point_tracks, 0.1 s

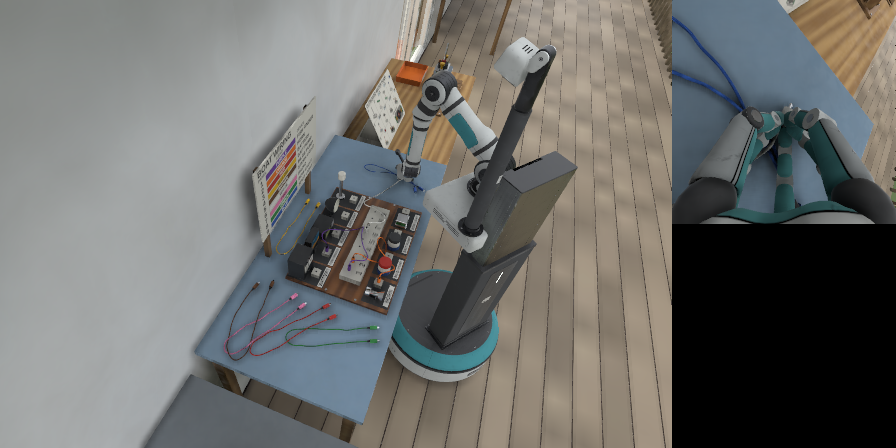R 342 -258 2056, 7 -8 99, 90 43 -3, 7, tips 0 -11 146, 10 -3 145, 6 9 145, -6 11 147, -11 -6 146. Base. Camera 2196, 4 -65 -76
0: (406.8, 169.5, 1.937)
1: (401.8, 169.5, 2.056)
2: (406.9, 171.8, 2.056)
3: (0.000, -0.011, 0.146)
4: (0.010, -0.003, 0.145)
5: (0.006, 0.009, 0.145)
6: (-0.006, 0.011, 0.147)
7: (-0.011, -0.006, 0.146)
base: (0.000, 0.000, 0.000)

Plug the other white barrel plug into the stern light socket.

0: (409.9, 163.3, 1.928)
1: (403.3, 167.9, 2.048)
2: (407.0, 169.5, 2.047)
3: (0.000, -0.007, 0.143)
4: (0.004, -0.001, 0.142)
5: (0.003, 0.004, 0.142)
6: (-0.002, 0.003, 0.142)
7: (-0.005, -0.001, 0.142)
